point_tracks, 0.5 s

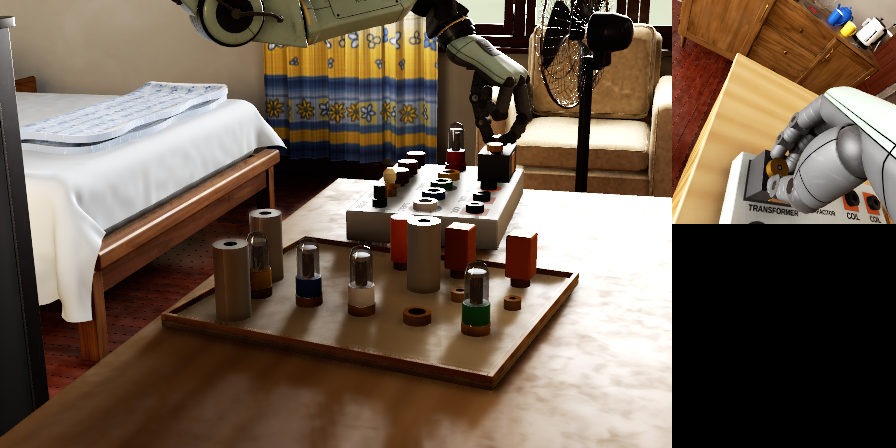R 268 -148 1626, 2 96 28, 81 15 -57, 15, tips 19 39 148, 30 75 149, 8 72 149, -13 51 67. Camera 433, -2 -96 -28
0: (499.7, 59.4, 1.592)
1: (488.1, 131.7, 1.636)
2: (507.5, 133.8, 1.616)
3: (0.019, 0.039, 0.148)
4: (0.030, 0.075, 0.149)
5: (0.008, 0.072, 0.149)
6: (-0.013, 0.051, 0.067)

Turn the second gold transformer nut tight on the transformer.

0: (501.0, 58.2, 1.593)
1: (494.7, 130.8, 1.635)
2: (503.3, 132.6, 1.618)
3: (0.022, 0.058, 0.142)
4: (0.029, 0.066, 0.147)
5: (0.007, 0.066, 0.146)
6: (-0.013, 0.051, 0.068)
